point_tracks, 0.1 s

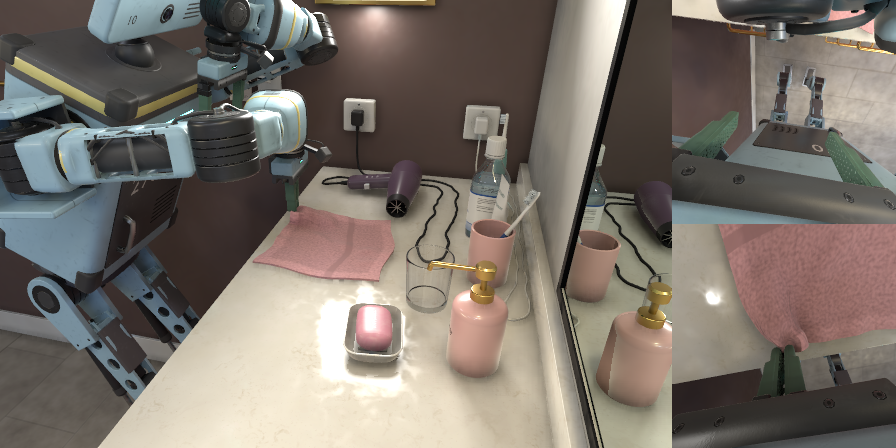R -97 -43 1116, 2 89 46, -25 45 -86, 4. L -238 -228 1035, -15 82 55, -36 47 -80, 110. Camera 522, -1 -89 -46
0: (288.9, 153.4, 1.060)
1: (293.8, 201.8, 1.126)
2: (290.4, 206.2, 1.105)
10: (222.8, 56.4, 0.968)
11: (203.3, 123.7, 0.983)
12: (237.3, 105.2, 1.087)

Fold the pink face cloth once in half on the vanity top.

0: (283.7, 145.4, 1.021)
1: (289.0, 195.0, 1.090)
2: (286.0, 199.1, 1.073)
10: (222.8, 56.5, 0.968)
11: (203.3, 123.8, 0.983)
12: (237.3, 105.3, 1.087)
